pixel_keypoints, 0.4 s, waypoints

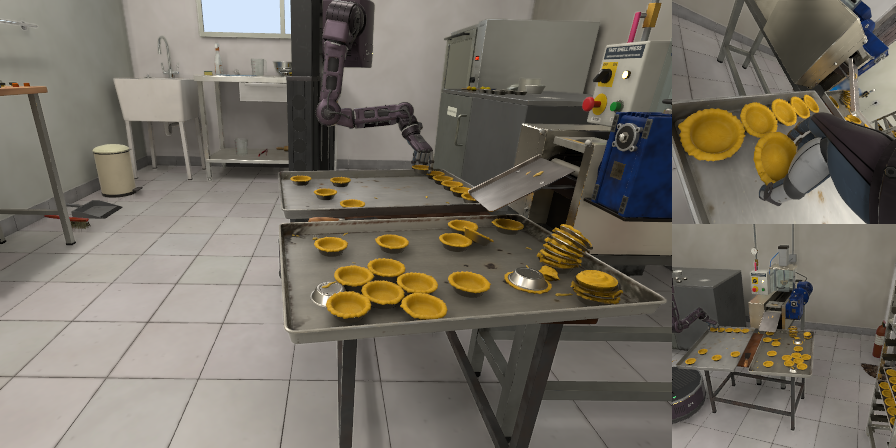R 300 -195 1344, -2 93 37, 58 31 -75, 41, tips 13 3 104, 12 75 105, 5 38 54, -8 35 49, -18 34 45. Base. Camera 359, 2 -93 -37

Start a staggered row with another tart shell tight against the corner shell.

R588366508580415503590419512t500506500i500494500m500500500r500500500l500500500
